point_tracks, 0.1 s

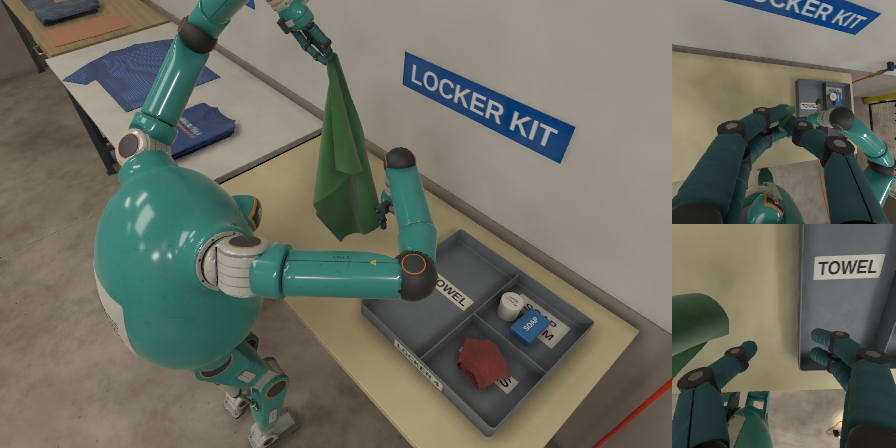R 154 23 1174, 4 69 72, 64 54 -55, 58, tips 0 -38 145, 12 37 146, -12 37 146. L -22 -389 1015, 57 51 64, 54 35 -76, 0, tips 0 6 145, 12 -5 147, -12 -3 147. Base. Camera 1856, -3 -70 -72
0: (395.5, 198.6, 1.088)
1: (382.4, 223.7, 1.196)
2: (403.3, 239.7, 1.153)
3: (0.000, -0.038, 0.145)
4: (0.012, 0.037, 0.146)
5: (-0.012, 0.037, 0.146)
10: (292.5, 11.7, 0.938)
11: (327.7, 54.6, 1.007)
12: (323.2, 54.1, 1.022)
13: (0.000, 0.006, 0.145)
14: (0.012, -0.005, 0.147)
15: (-0.012, -0.003, 0.147)
base: (0.000, 0.000, 0.000)

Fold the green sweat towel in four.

0: (395.5, 198.5, 1.088)
1: (382.3, 223.6, 1.196)
2: (403.4, 239.7, 1.153)
10: (292.5, 11.4, 0.938)
11: (327.7, 54.4, 1.007)
12: (323.1, 53.9, 1.022)
13: (0.000, -0.020, 0.128)
14: (0.012, 0.017, 0.134)
15: (-0.012, 0.019, 0.134)
